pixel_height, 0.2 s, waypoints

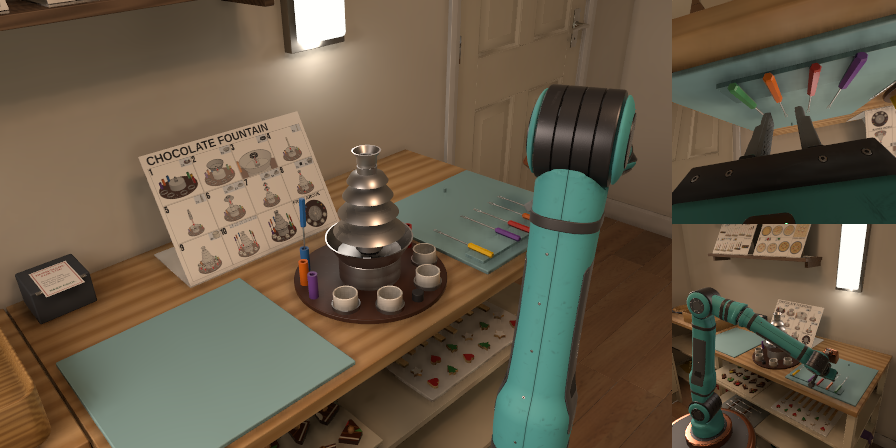R 436 660 1290, -46 72 52, -75 -1 -66, 31. Camera 729, -3 47 88, 100 5 0

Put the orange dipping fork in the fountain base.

R535206059501501500500
